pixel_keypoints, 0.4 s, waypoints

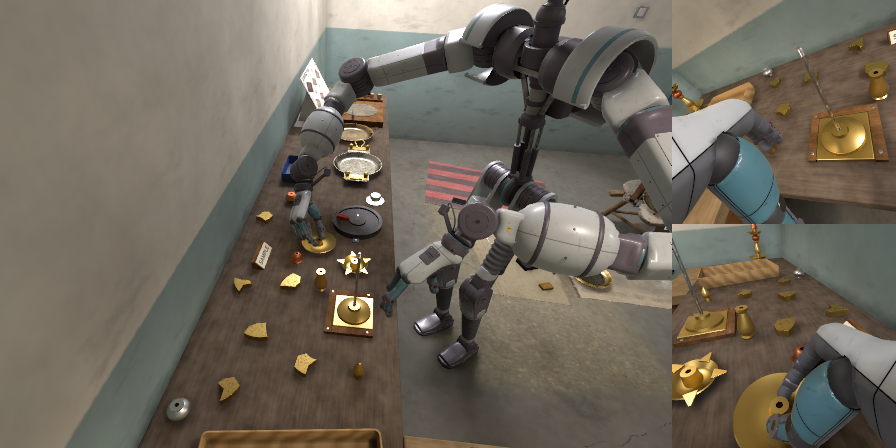R -67 51 1264, 44 86 26, -57 49 -66, 12, tips 23 33 153, 24 75 155, 9 55 92. L 187 181 917, -4 79 61, 90 -24 36, 119, tips 22 14 152, 30 -130 154, 6 -130 154. Base. Camera 839, 4 -79 -61

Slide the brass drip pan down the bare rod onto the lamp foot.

R463476501481519498478523504t501530490i504471488m500500493 L582555499 B500500500
